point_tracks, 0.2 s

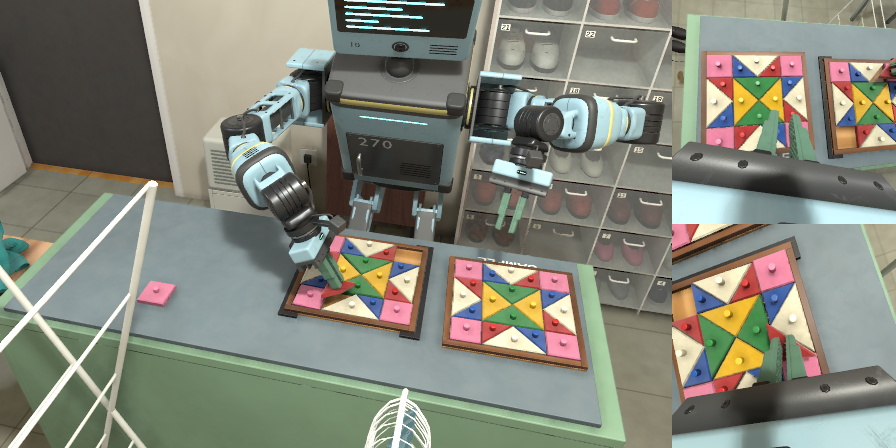R 0 113 1153, 45 79 42, -30 58 -76, 8. L 338 3 1139, -27 96 10, -89 -29 36, 15. Base. Camera 858, 1 -80 -60
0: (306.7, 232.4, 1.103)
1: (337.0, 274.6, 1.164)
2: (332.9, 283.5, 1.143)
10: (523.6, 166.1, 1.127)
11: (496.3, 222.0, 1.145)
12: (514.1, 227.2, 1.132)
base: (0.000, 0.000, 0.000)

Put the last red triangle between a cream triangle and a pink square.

0: (306.1, 233.7, 1.105)
1: (336.5, 276.0, 1.165)
2: (332.9, 284.1, 1.146)
10: (523.7, 166.3, 1.127)
11: (496.3, 222.1, 1.145)
12: (514.1, 227.3, 1.132)
